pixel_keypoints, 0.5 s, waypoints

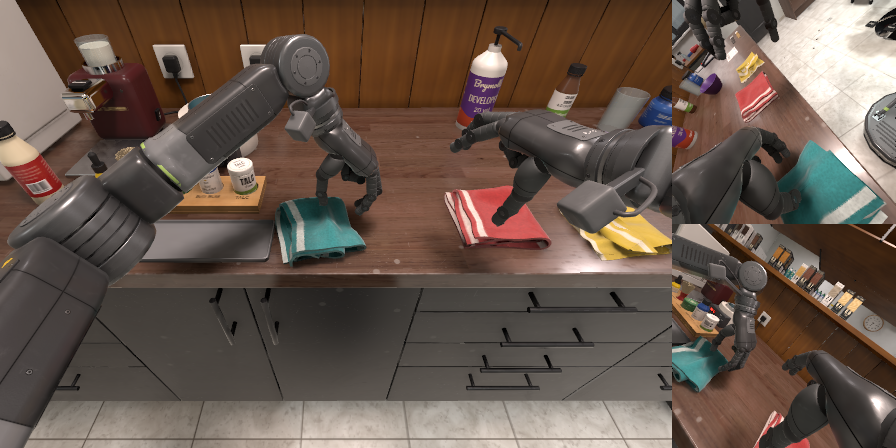R 187 -58 411, -18 32 93, -33 -91 25, 94, tips 15 -7 124, 24 101 125, 7 101 125, -10 41 66, -21 39 60. L 11 -38 541, -20 70 69, -98 -14 -14, 46, tips 15 -16 124, 24 -77 126, 6 -77 125, -10 -40 66, -22 -39 60. Base. Head 0 39. Camera 1332, 0 -72 -70

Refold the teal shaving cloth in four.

R720346500663488502626378499t500500500i500500500m500500500r500500499l500500500 L523376505482464498528473507t500507500i500493500m500493500r500500499l500500499 B500499500 E501499
